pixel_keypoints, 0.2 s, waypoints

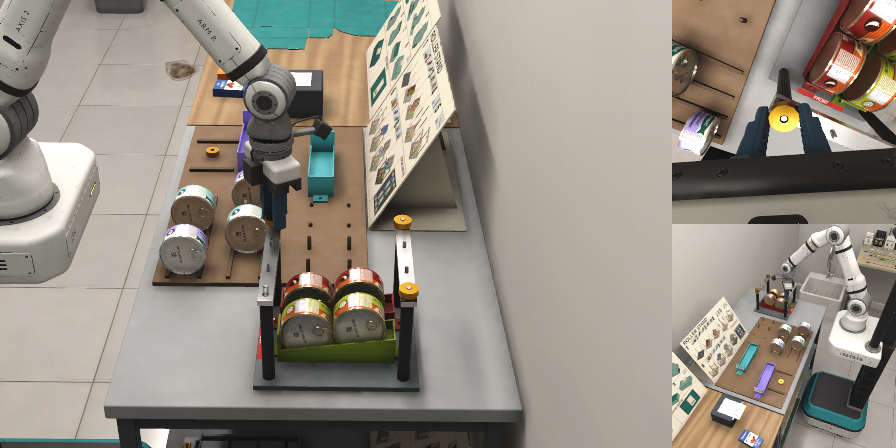R -102 -12 1606, -1 84 54, 50 47 -73, 29. Base. Camera 1044, 1 -84 -54

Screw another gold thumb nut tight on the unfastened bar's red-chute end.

R435391500435473504439501495 B500500500
